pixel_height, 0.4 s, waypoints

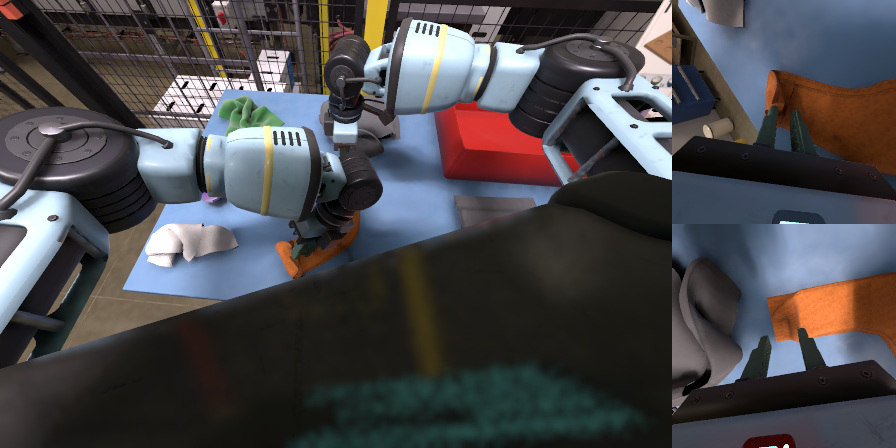R 19 426 408, -1 100 -1, -3 -1 -100, 38. L -73 457 166, -50 82 -26, 74 57 37, 18. Base. Head -17 63. Camera 490, 0 89 45, 100 0 0

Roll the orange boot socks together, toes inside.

R343156064500500500500 L299249048506500488506 B500500500
